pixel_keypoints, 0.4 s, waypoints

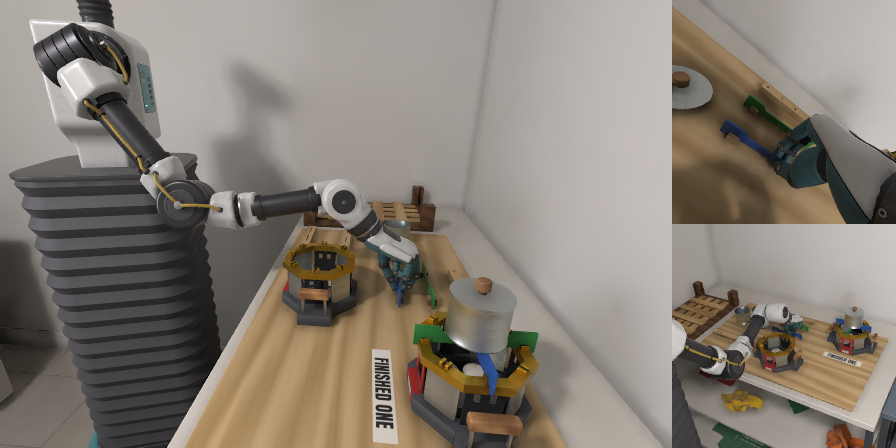R 131 127 703, 7 94 34, 99 -4 -11, 0, tips 15 39 124, 23 53 125, 6 52 126, -10 41 57, -22 41 52. Base. Camera 391, 1 -94 -35

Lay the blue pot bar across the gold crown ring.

R560502493555583494568581493t501515494i499495498m499491496r500500500l500500500 B500500500
